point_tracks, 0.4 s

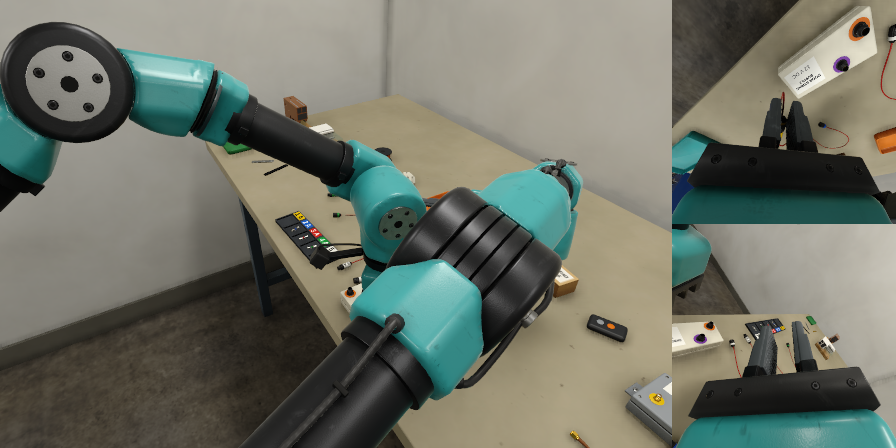R 145 -20 735, -94 -17 31, 17 -98 -2, 22. L 81 128 682, 7 80 60, 34 -59 74, 11. Camera 600, -4 -81 -59
0: (496.0, 223.3, 0.698)
1: (419.0, 223.4, 0.735)
2: (423.4, 198.8, 0.735)
10: (386.9, 246.2, 0.610)
11: (389.2, 297.9, 0.693)
12: (384.3, 312.1, 0.671)

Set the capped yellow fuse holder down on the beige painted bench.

0: (495.8, 223.2, 0.698)
1: (418.8, 223.3, 0.736)
2: (423.2, 198.8, 0.735)
10: (396.9, 290.4, 0.608)
11: (397.1, 340.4, 0.686)
12: (394.1, 350.5, 0.671)
